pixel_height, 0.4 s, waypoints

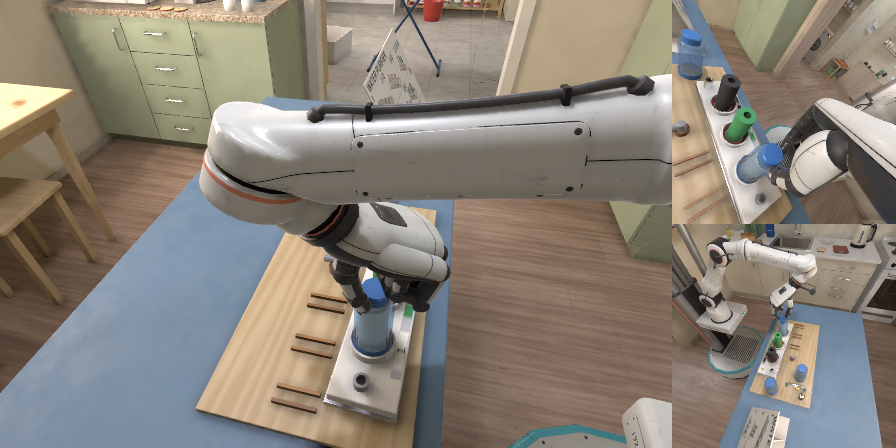R 54 431 337, 0 100 -1, 94 0 34, 16, tips 23 39 176, 22 89 176, 9 64 89, -14 61 79, -31 60 72. Base. Camera 606, -1 66 75, 100 2 0

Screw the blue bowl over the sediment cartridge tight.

R382294175501443501514t501491500i500514501m500500507r501498505l499498505 B500500500
